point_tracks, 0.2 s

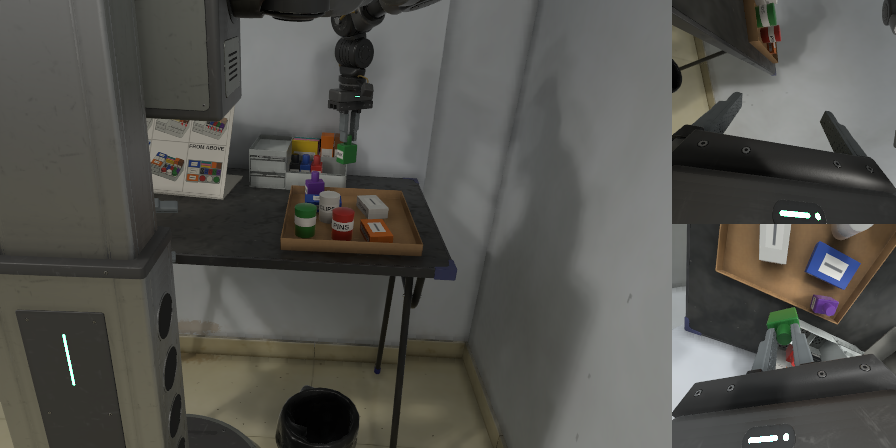R 32 -229 1263, -6 91 40, -79 20 -57, 20. L -285 16 827, 93 0 36, 25 -72 -64, 110. Base. Camera 1193, 6 -91 -41
0: (350.6, 88.4, 1.215)
1: (353.3, 134.8, 1.275)
2: (341.3, 136.3, 1.252)
10: (90.1, 232.9, 0.784)
11: (169.3, 203.8, 0.785)
12: (167.5, 258.1, 0.869)
base: (0.000, 0.000, 0.000)

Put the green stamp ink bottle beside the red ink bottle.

0: (343.9, 85.6, 1.246)
1: (344.8, 130.6, 1.309)
2: (337.1, 132.9, 1.280)
10: (90.1, 233.0, 0.784)
11: (169.3, 203.9, 0.785)
12: (167.5, 258.2, 0.868)
